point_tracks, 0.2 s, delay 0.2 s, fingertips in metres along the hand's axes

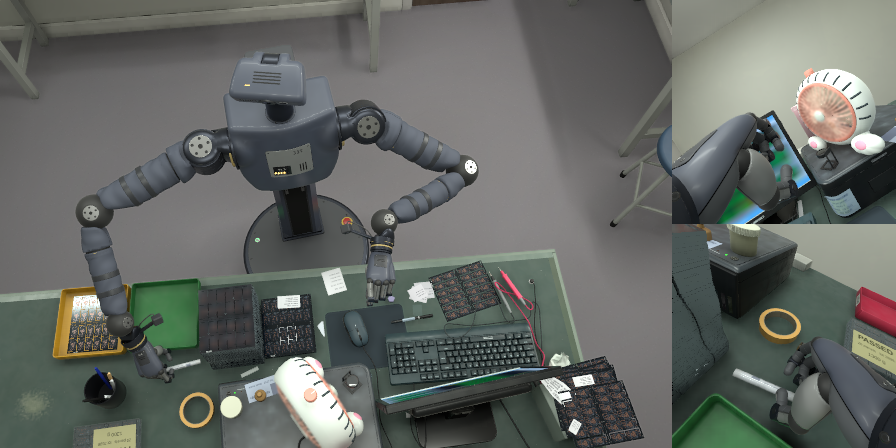R -482 418 1743, 35 31 88, 25 88 -40, 10, tips 17 29 106, 18 65 107, 6 44 74, -10 40 66, -22 39 59. L 87 210 1576, -14 93 34, 1 -34 94, 11, tips 17 -29 107, 18 -65 108, 6 -43 74, -10 -41 66, -21 -39 59. Base. Camera 2531, -3 -44 -90
0: (145.6, 360.5, 1.637)
1: (170.8, 359.7, 1.749)
2: (172.2, 369.6, 1.737)
3 thumb: (0.017, 0.029, 0.106)
4 index: (0.018, 0.065, 0.107)
5 middle: (0.006, 0.044, 0.074)
6 ring: (-0.010, 0.040, 0.066)
7 little: (-0.022, 0.039, 0.059)
10: (375.2, 261.0, 1.536)
11: (367.6, 299.3, 1.590)
12: (368.0, 304.6, 1.562)
13 thumb: (0.017, -0.029, 0.107)
14 index: (0.018, -0.065, 0.108)
15 middle: (0.006, -0.043, 0.074)
16 ring: (-0.010, -0.041, 0.066)
17 little: (-0.021, -0.039, 0.059)
base: (0.000, 0.000, 0.000)

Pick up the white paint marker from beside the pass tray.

0: (147.1, 361.7, 1.649)
1: (171.9, 360.7, 1.761)
2: (173.4, 370.7, 1.749)
4 index: (0.018, 0.065, 0.108)
6 ring: (-0.010, 0.040, 0.065)
7 little: (-0.021, 0.039, 0.059)
10: (375.2, 261.0, 1.536)
11: (367.6, 299.3, 1.591)
12: (368.0, 304.6, 1.562)
13 thumb: (0.018, -0.029, 0.108)
17 little: (-0.021, -0.039, 0.058)
